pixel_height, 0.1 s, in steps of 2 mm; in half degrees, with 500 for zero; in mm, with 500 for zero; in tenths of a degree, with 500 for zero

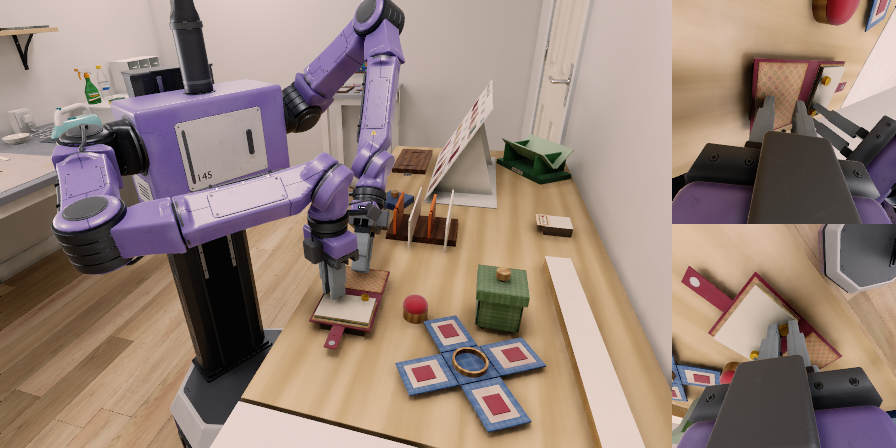R -28 455 611, 1 100 1, -62 0 78, 13. L 25 457 681, -17 78 -61, -22 -63 -74, 25. Base. Camera 1303, -2 47 88, 100 5 0

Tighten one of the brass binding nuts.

R333287424500558501487 L360266421500500500501 B500500500
